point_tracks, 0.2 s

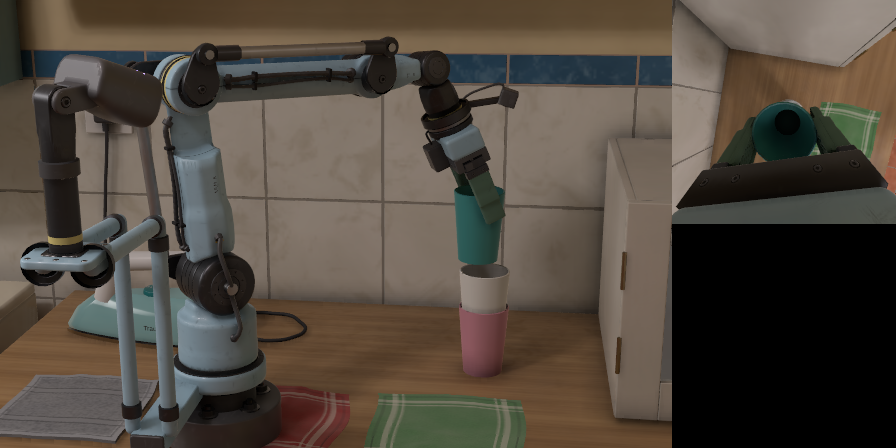R 208 -27 1581, 40 86 33, 19 27 -94, 71. Camera 671, -1 -96 -28
0: (451.5, 128.9, 1.541)
1: (472.7, 195.9, 1.624)
2: (493.3, 212.4, 1.538)

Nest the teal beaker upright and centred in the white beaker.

0: (457.9, 137.7, 1.544)
1: (479.1, 204.4, 1.625)
2: (499.4, 220.8, 1.542)
